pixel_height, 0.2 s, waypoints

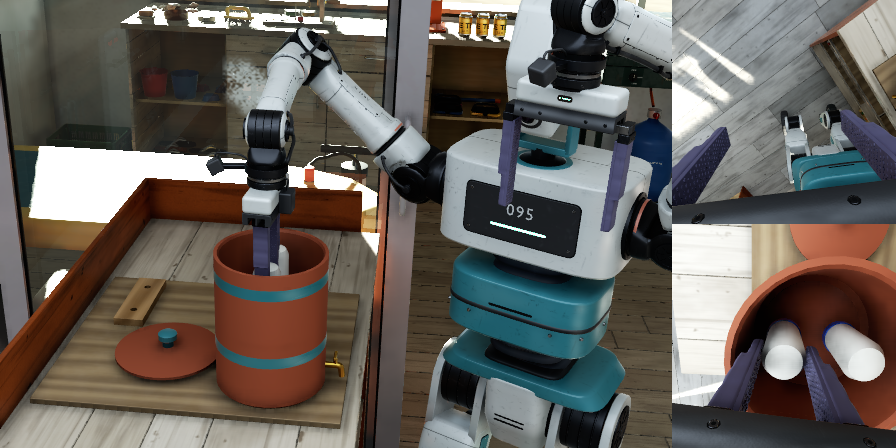R -96 696 1360, 0 100 0, 19 0 98, 47. L 301 444 1083, 0 100 0, -84 0 55, 128. Base. Camera 945, 1 40 92, 100 -3 0

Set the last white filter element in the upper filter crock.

R265274248500554500497 L554206501 B499500500
